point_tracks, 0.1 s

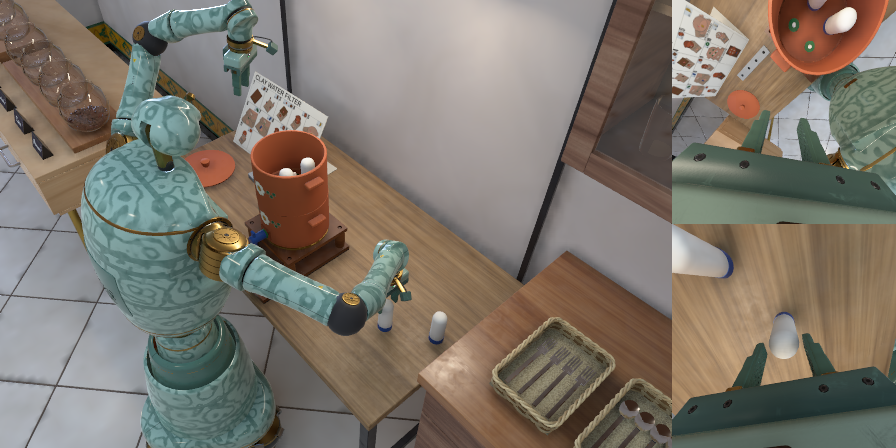R 144 226 1610, 1 69 72, -77 47 -44, 50. L -263 -382 1570, -10 66 74, -32 68 -66, 39. Base. Camera 1429, -1 -70 -72
0: (388.2, 275.9, 1.524)
1: (394.7, 295.9, 1.626)
2: (376.7, 309.0, 1.595)
10: (239.5, 46.8, 1.481)
11: (235.8, 91.2, 1.551)
12: (244.9, 80.0, 1.590)
base: (0.000, 0.000, 0.000)

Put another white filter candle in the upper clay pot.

0: (387.6, 281.1, 1.540)
1: (394.9, 299.9, 1.644)
2: (375.5, 314.2, 1.610)
10: (239.4, 46.8, 1.481)
11: (235.7, 91.1, 1.551)
12: (244.8, 80.0, 1.590)
